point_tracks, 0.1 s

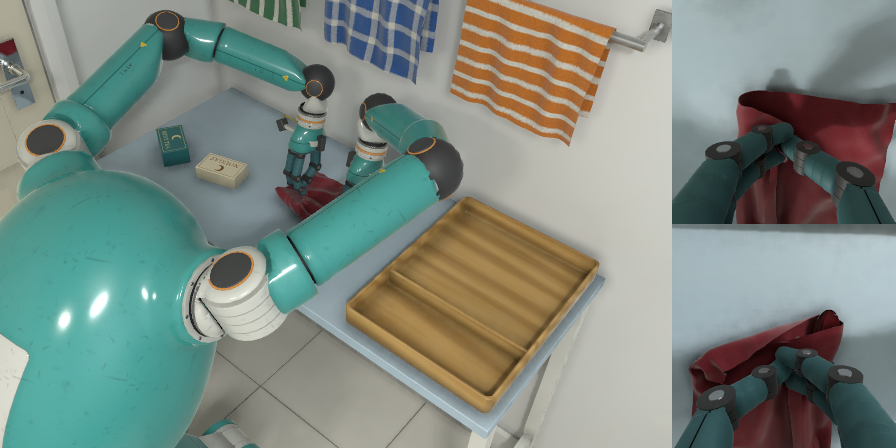R 40 -12 1390, -17 83 52, -63 31 -71, 0, tips 0 -2 145, 12 1 147, -12 8 145. L -75 -82 1463, -16 83 53, 64 -32 70, 0, tips 0 6 146, 12 -1 147, -12 -6 147. Base. Camera 966, 1 -73 -68
0: (366.4, 165.4, 1.327)
1: (357.7, 215.5, 1.397)
2: (351.7, 218.5, 1.383)
3: (0.000, -0.002, 0.145)
4: (0.012, 0.001, 0.147)
5: (-0.012, 0.008, 0.145)
10: (307.7, 134.2, 1.400)
11: (303.1, 183.3, 1.470)
12: (296.8, 185.9, 1.456)
13: (0.000, 0.006, 0.146)
14: (0.012, -0.001, 0.147)
15: (-0.012, -0.006, 0.147)
base: (0.000, 0.000, 0.000)

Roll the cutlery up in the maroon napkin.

0: (366.5, 165.9, 1.329)
1: (357.9, 215.9, 1.399)
2: (351.8, 218.9, 1.385)
3: (0.000, 0.006, 0.141)
4: (0.012, -0.008, 0.143)
5: (-0.012, 0.004, 0.144)
10: (308.2, 134.7, 1.402)
11: (303.6, 183.7, 1.472)
12: (297.4, 186.4, 1.458)
13: (0.000, -0.005, 0.141)
14: (0.012, 0.008, 0.143)
15: (-0.012, 0.003, 0.143)
